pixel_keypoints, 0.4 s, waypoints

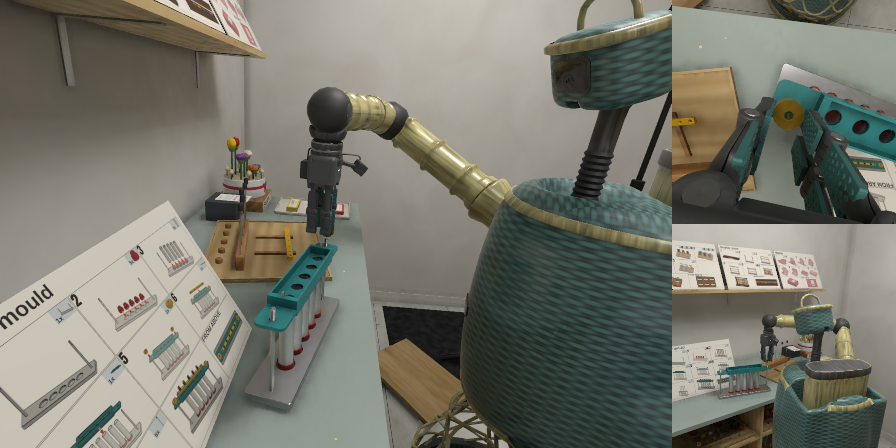R -32 -3 775, -9 93 34, -20 32 -93, 29. Base. Camera 474, 8 -93 -35

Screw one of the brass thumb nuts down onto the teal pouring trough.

R487422506486499501481508511
